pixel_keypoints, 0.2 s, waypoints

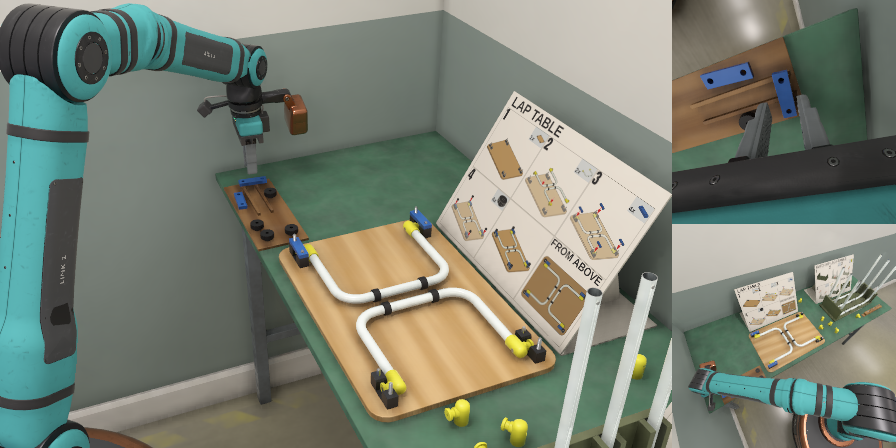R -184 -129 1667, 2 84 54, -27 -52 81, 29. Camera 1546, -1 -84 -54

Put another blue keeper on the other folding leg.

R411353511417436511413421511
